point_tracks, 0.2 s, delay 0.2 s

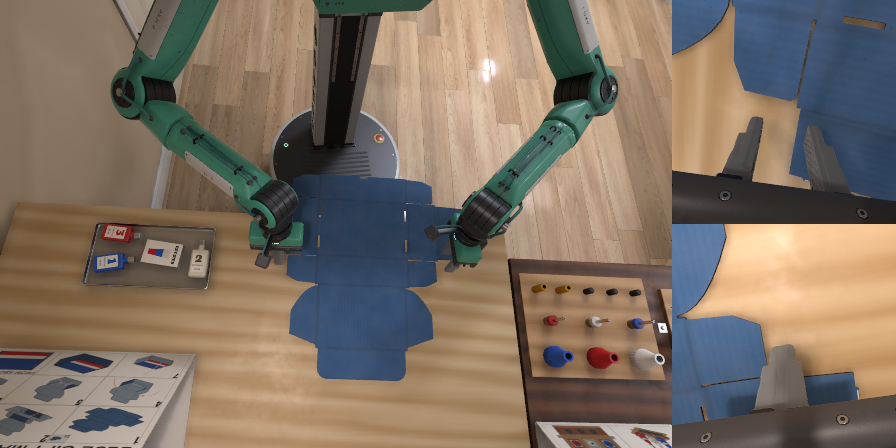R -134 81 919, -8 57 81, -100 -5 -6, 0. L 271 85 945, -10 52 85, 2 -85 53, 37. Base. Camera 1791, 7 -33 -94
0: (275.3, 228.8, 0.821)
1: (282.0, 257.8, 0.920)
2: (273.4, 257.5, 0.919)
10: (467.2, 233.4, 0.844)
11: (446.3, 247.9, 0.960)
12: (449.5, 269.2, 0.930)
base: (0.000, 0.000, 0.000)

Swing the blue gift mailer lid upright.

0: (258.9, 258.8, 0.787)
1: (278.4, 284.5, 0.884)
2: (269.8, 284.5, 0.887)
10: (480.2, 225.2, 0.848)
11: (453.1, 221.3, 0.978)
12: (456.5, 263.4, 0.939)
